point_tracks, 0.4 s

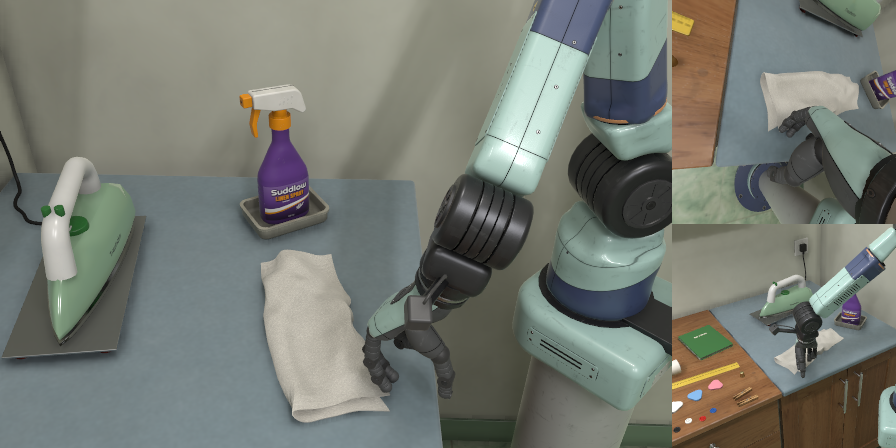R 91 182 786, 26 87 41, -81 -3 58, 57, tips 15 11 124, 24 83 126, 6 83 125, -10 40 66, -22 39 60. Camera 635, 0 -82 -57
0: (390.8, 294.5, 0.736)
1: (444.5, 386.8, 0.763)
2: (385.5, 375.5, 0.808)
3: (0.015, 0.011, 0.124)
4: (0.024, 0.083, 0.126)
5: (0.006, 0.083, 0.125)
6: (-0.010, 0.040, 0.066)
7: (-0.022, 0.039, 0.060)

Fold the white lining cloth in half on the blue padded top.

0: (375.7, 293.5, 0.745)
1: (429.7, 384.8, 0.772)
2: (372.0, 373.8, 0.817)
4: (0.024, 0.083, 0.125)
5: (0.006, 0.083, 0.126)
7: (-0.021, 0.039, 0.060)
